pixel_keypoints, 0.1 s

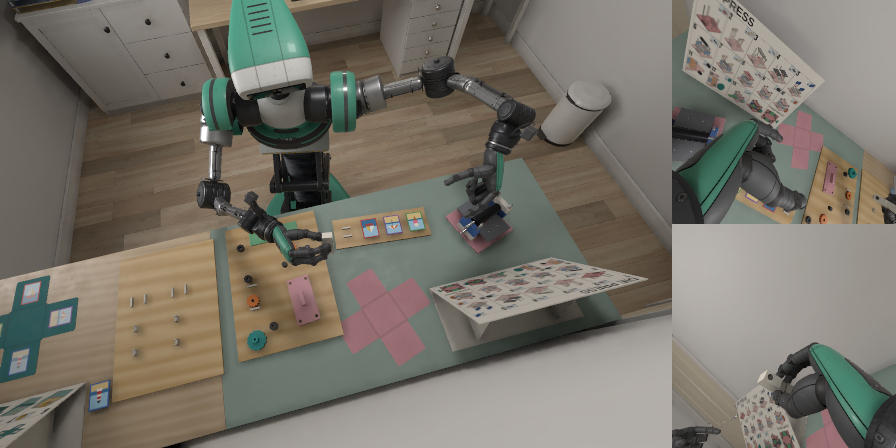R -26 48 766, 100 -6 -4, 3 79 -62, 11, tips 15 34 124, 24 60 125, 7 60 125, -10 43 56, -22 42 51. L 305 -64 791, -82 50 28, -56 -78 -27, 58, tips 15 3 124, 15 -97 125, 6 -44 74, -10 -41 66, -21 -39 59. Base. Camera 1021, -4 -43 -90

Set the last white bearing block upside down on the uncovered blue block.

R454543498503530477503539484t502519493i498489497m499491496r500500500l501499501 L649437502597457484608491493t500500500i500500500m500500500r500500500l500500500 B500500500
